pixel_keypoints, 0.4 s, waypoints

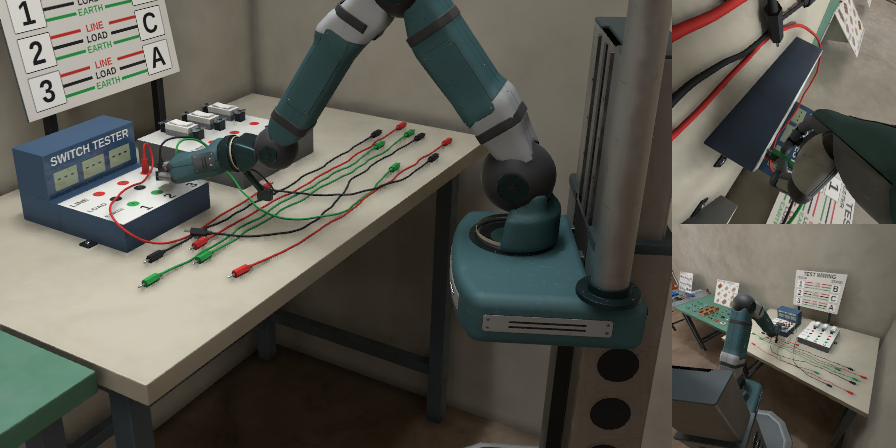R -298 -102 1602, -50 -6 87, -85 23 -47, 2, tips 17 34 107, 19 56 107, 7 45 63. Base. Camera 667, -1 -90 -43

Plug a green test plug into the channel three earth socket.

R362428504344428503336430505t505517489i502485490m500500500 B500500500
